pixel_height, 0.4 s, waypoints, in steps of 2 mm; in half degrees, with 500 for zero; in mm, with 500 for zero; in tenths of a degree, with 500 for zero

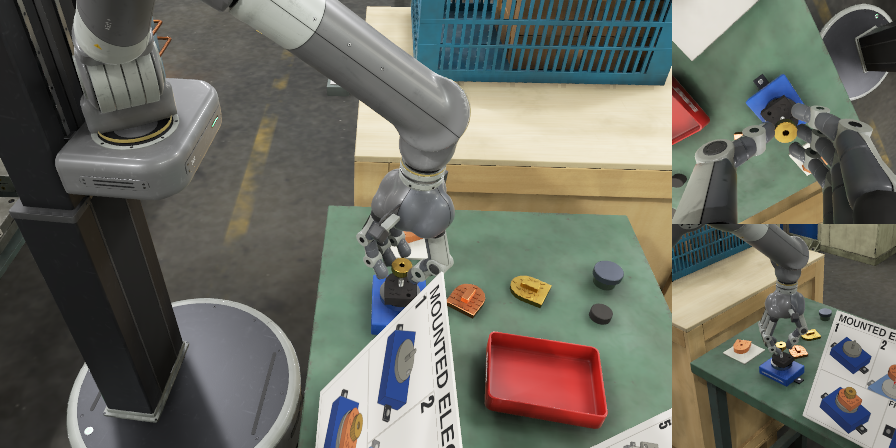R 95 654 647, -6 100 6, -74 -9 66, 26, tips 0 -23 175, 30 18 177, 0 26 179, -30 19 177. Base. Camera 1586, -1 66 75, 100 2 0

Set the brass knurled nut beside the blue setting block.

R403261468500498500485t500506498i500499500m500488497r500499500 B500500500
